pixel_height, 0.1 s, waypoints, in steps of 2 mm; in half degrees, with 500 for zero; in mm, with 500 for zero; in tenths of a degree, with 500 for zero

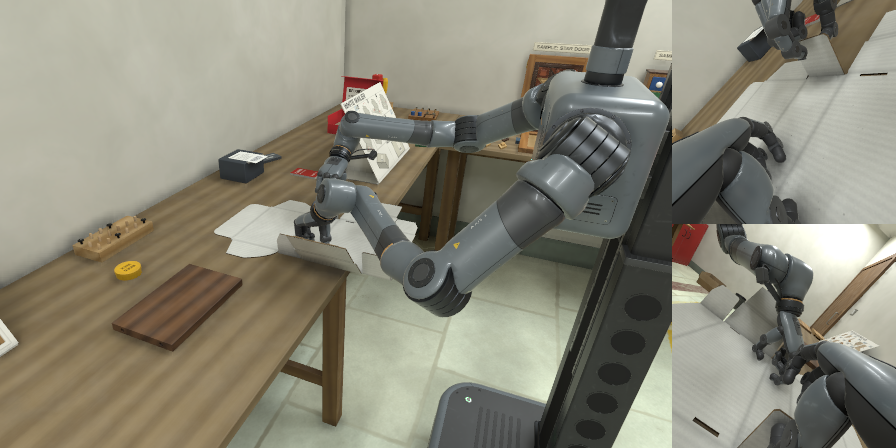R -5 552 1158, -14 94 -32, -36 -35 -87, 28, tips 17 17 107, 27 78 109, 6 44 75, -13 40 67. L -45 614 1012, 1 100 0, 63 -1 -77, 26, tips 17 -17 107, 27 -75 108, 6 -44 75, -13 -40 67. Base. Camera 1395, 1 47 88, 100 -2 0

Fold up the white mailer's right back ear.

R325212411516500493501t501498500i500499501m500500500r500500500 L314252383496500498508t501502502i501489506m500500500r500500500 B500500499
